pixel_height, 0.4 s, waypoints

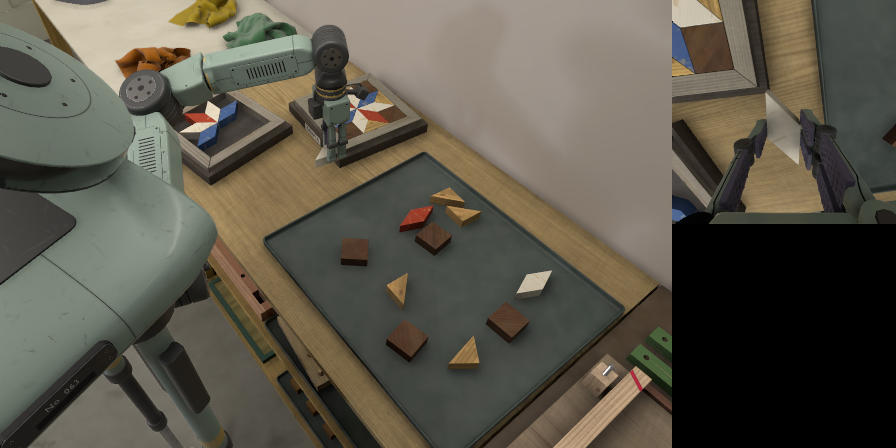R -13 779 904, 0 100 0, 41 0 -91, 38. Base. Camera 882, 0 76 65, 100 1 0

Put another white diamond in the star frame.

R282120104500522501462 B500500500
